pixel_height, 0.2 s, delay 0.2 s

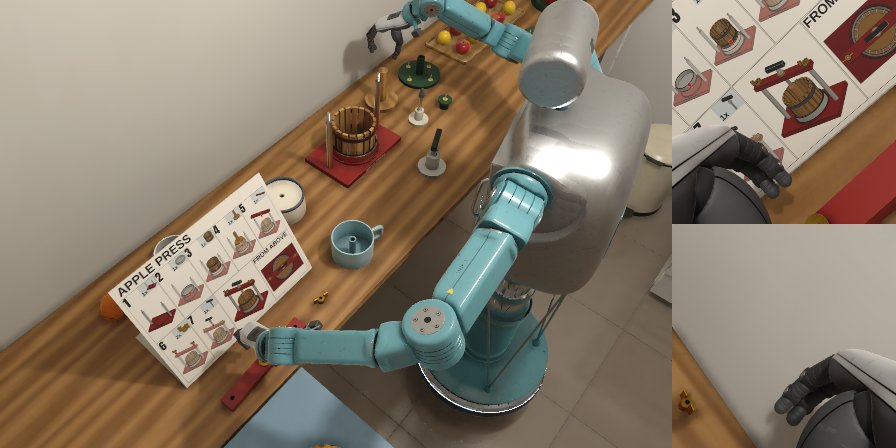R 126 1002 1384, -7 100 2, -90 -8 44, 54, tips 15 12 124, 21 81 126, 4 81 126. L -182 1157 511, 0 100 0, 79 0 -61, 62, tips 15 -8 124, 21 -85 125, 4 -85 125. Base. Camera 1221, -1 80 60, 100 2 0

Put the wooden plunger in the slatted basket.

R383059167498507492501t500499500i500500500m500500500 L261350064500500500501t500500500i500500500m500500500
